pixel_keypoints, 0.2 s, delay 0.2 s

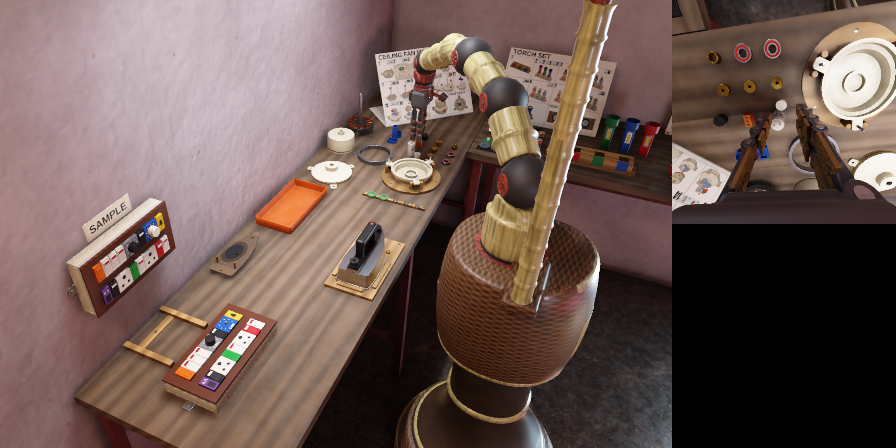R 314 -343 2127, 0 80 61, -51 52 -69, 40. Base. Camera 1122, 0 -80 -61

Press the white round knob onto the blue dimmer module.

R584320498584359498578368498 B500486500
